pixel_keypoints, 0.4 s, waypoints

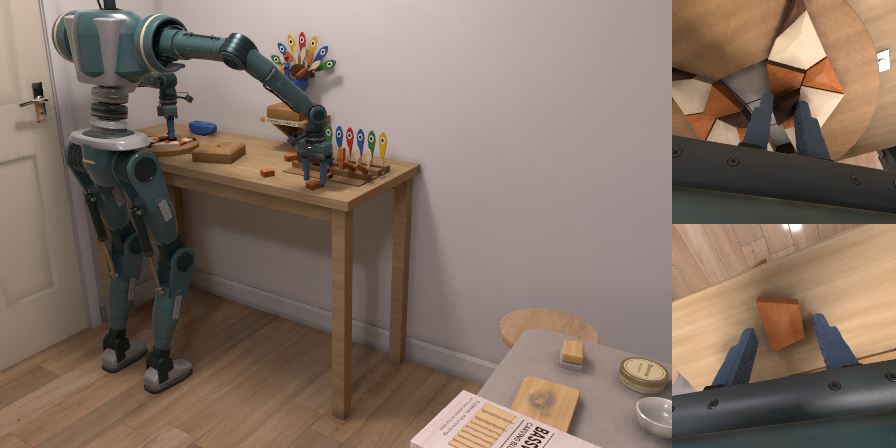R -68 -146 2091, -1 94 35, -77 -23 59, 58. L -639 -347 2541, 0 93 36, 36 33 -87, 23. Base. Camera 643, 0 -93 -36

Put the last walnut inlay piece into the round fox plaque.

R478380502487438502469431502 L333323501337370503336367499
